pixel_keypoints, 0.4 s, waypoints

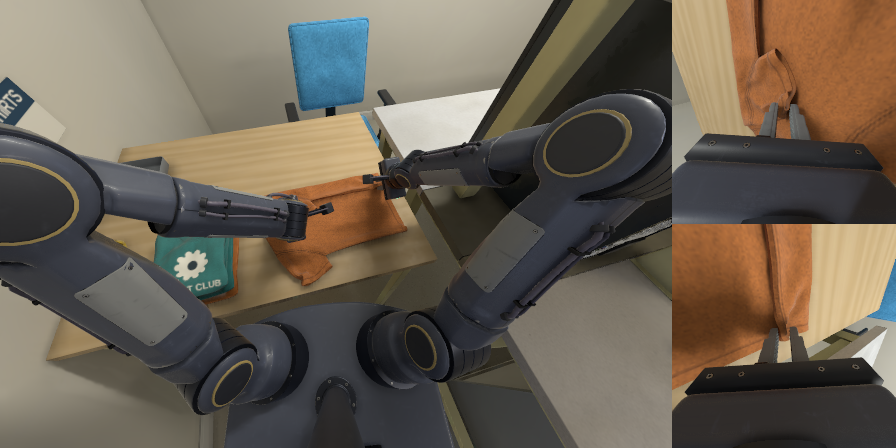R 145 -131 733, -15 -3 99, -21 -98 -7, 16. L -124 -16 658, -15 -4 99, 20 98 7, 16. Base. Head -5 58. Camera 585, 0 -53 -85

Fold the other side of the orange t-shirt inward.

R568431404551449421549432420 L455499392459506412456487412 B500500500
